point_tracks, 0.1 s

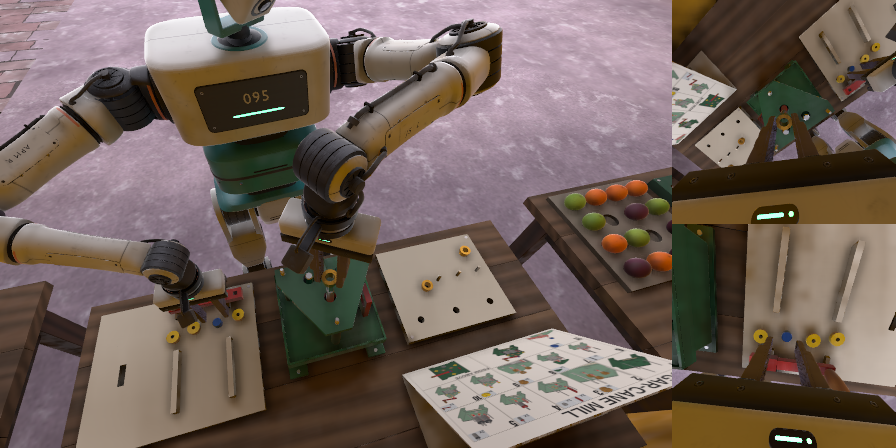R -296 218 724, -1 59 81, -97 20 -16, 42. L -11 91 522, -2 59 81, -96 -23 15, 28. Base. Camera 760, 2 -59 -81
0: (195.1, 293.1, 0.627)
1: (226.2, 309.7, 0.729)
2: (199.9, 316.0, 0.720)
10: (329.0, 237.4, 0.424)
11: (315.8, 271.7, 0.525)
12: (342.2, 278.7, 0.518)
base: (0.000, 0.000, 0.000)

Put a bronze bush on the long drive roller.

0: (194.9, 293.1, 0.627)
1: (226.0, 309.7, 0.729)
2: (199.8, 315.9, 0.720)
10: (331.8, 242.8, 0.437)
11: (324.4, 276.7, 0.535)
12: (335.3, 279.7, 0.533)
